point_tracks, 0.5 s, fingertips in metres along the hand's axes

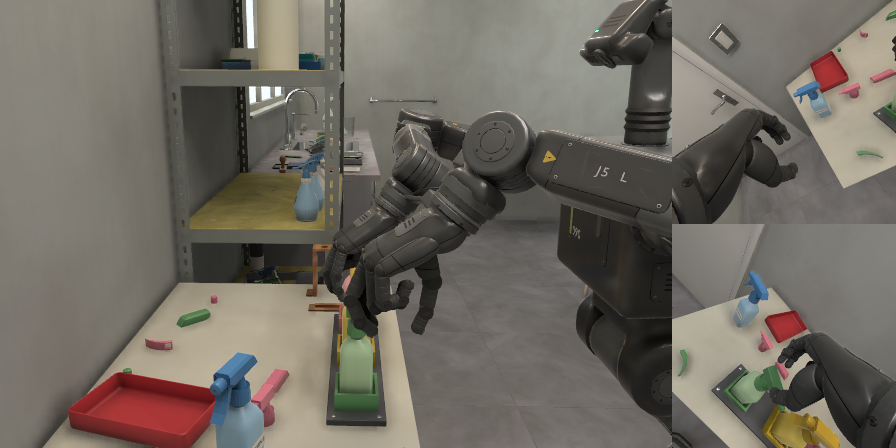R 35 110 922, -2 96 27, -97 5 -24, 40, tips 15 19 125, 24 74 126, 7 74 125, -10 42 62, -22 40 56. L 66 111 632, -1 96 26, 100 1 -2, 37, tips 14 -21 124, 23 -72 125, 7 -73 126, -10 -40 66, -21 -39 60. Base. Camera 564, 0 -97 -26
0: (358.4, 219.5, 0.889)
1: (373.4, 288.1, 0.929)
2: (338.7, 290.8, 0.915)
3 thumb: (0.015, 0.019, 0.125)
4 index: (0.024, 0.074, 0.126)
5 middle: (0.007, 0.074, 0.125)
6 ring: (-0.010, 0.042, 0.062)
7 little: (-0.022, 0.040, 0.056)
10: (397.4, 218.6, 0.600)
11: (418.6, 321.3, 0.631)
12: (368.5, 320.4, 0.633)
13 thumb: (0.014, -0.021, 0.124)
14 index: (0.023, -0.072, 0.125)
15 middle: (0.007, -0.073, 0.126)
16 ring: (-0.010, -0.040, 0.066)
17 little: (-0.021, -0.039, 0.060)
base: (0.000, 0.000, 0.000)

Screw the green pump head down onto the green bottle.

0: (359.5, 220.0, 0.890)
1: (363.8, 284.6, 0.947)
2: (351.1, 296.8, 0.893)
6 ring: (-0.010, 0.041, 0.064)
7 little: (-0.022, 0.040, 0.058)
10: (397.2, 219.9, 0.600)
11: (418.7, 322.6, 0.631)
12: (368.6, 321.8, 0.632)
13 thumb: (0.014, -0.020, 0.124)
15 middle: (0.007, -0.072, 0.126)
